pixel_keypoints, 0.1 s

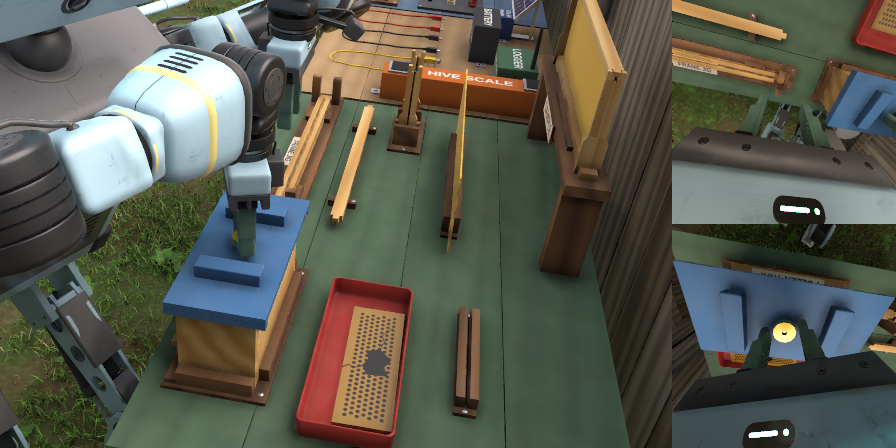R -115 13 930, -8 82 57, -21 -57 79, 38. L -69 -163 1097, -8 82 56, -17 54 -82, 44. Base. Camera 698, 8 -82 -57

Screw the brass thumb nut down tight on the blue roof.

R408389500420532506395498495 L456216500 B500500500
